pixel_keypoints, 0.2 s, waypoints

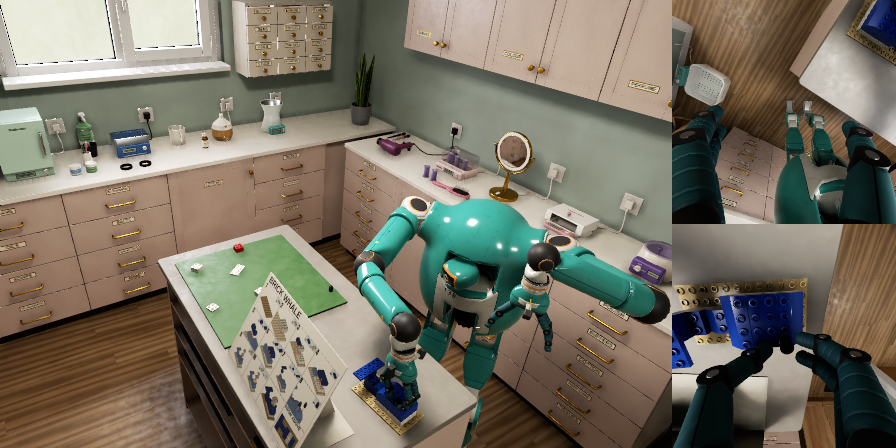R 161 456 1259, -3 89 45, 65 36 -67, 24, tips 0 -21 145, 12 21 146, -12 20 146. L 469 280 1238, -5 86 50, -88 -28 38, 126, tips 0 75 145, 12 -74 147, -12 -74 147. Base. Camera 1105, 5 -86 -50

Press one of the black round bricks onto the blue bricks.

R565703495556748494565760498t500500500i500500500m500500500 L692606500 B500500500
